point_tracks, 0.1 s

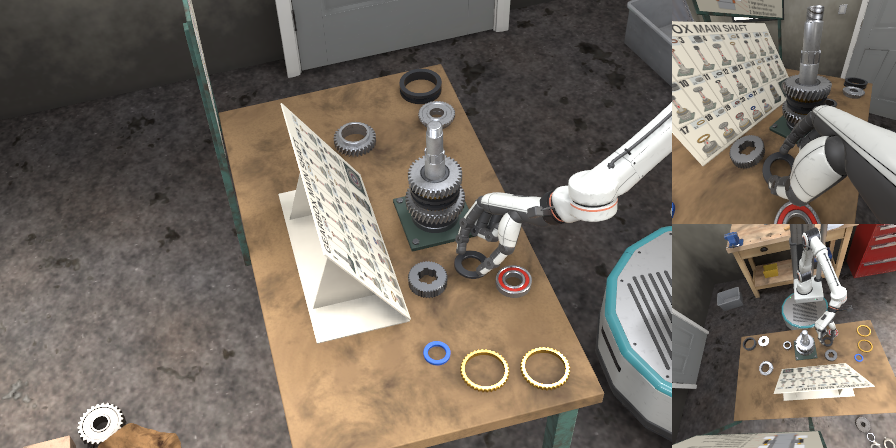R 280 66 1864, -42 78 46, -51 -62 60, 26, tips 21 34 177, 23 99 178, 9 64 89, -14 61 80, -31 59 72. Camera 1510, -9 -66 -75
0: (502.2, 208.7, 1.810)
1: (479.3, 262.8, 1.850)
2: (465.7, 248.2, 1.878)
3: (0.021, 0.034, 0.177)
4: (0.023, 0.099, 0.178)
5: (0.009, 0.064, 0.089)
6: (-0.014, 0.061, 0.080)
7: (-0.031, 0.059, 0.072)

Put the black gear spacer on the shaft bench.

0: (502.1, 214.0, 1.822)
1: (477.3, 265.2, 1.867)
2: (468.1, 255.2, 1.886)
3: (0.025, 0.067, 0.167)
4: (0.027, 0.065, 0.167)
6: (-0.014, 0.061, 0.079)
7: (-0.030, 0.059, 0.072)
